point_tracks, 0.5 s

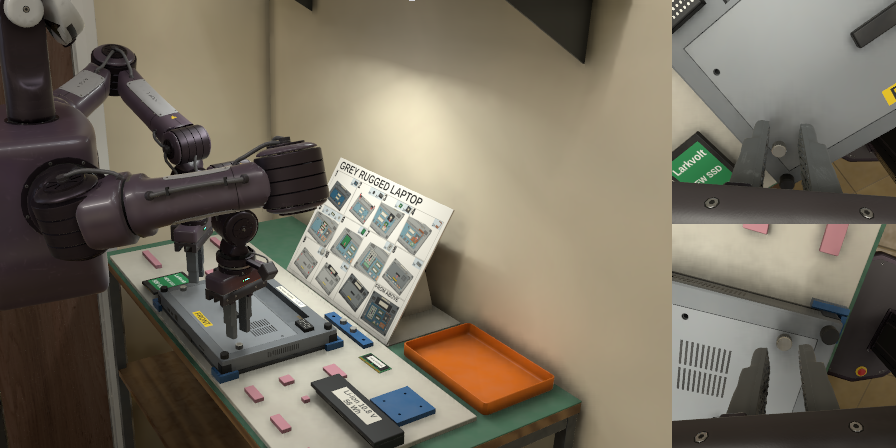R -180 192 1428, -2 93 36, -62 27 -73, 23. L -296 106 1643, -1 93 36, -16 35 -92, 23. Base. Camera 1564, 1 -93 -36
0: (235.3, 267.7, 1.384)
1: (245.4, 322.9, 1.443)
2: (228.8, 331.5, 1.412)
10: (192.2, 220.2, 1.600)
11: (191.9, 277.3, 1.624)
12: (198.4, 269.0, 1.663)
base: (0.000, 0.000, 0.000)

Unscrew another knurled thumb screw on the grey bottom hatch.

0: (235.5, 267.7, 1.385)
1: (245.7, 322.9, 1.444)
2: (229.1, 331.5, 1.412)
10: (177.8, 218.3, 1.608)
11: (176.6, 275.1, 1.632)
12: (184.9, 267.1, 1.670)
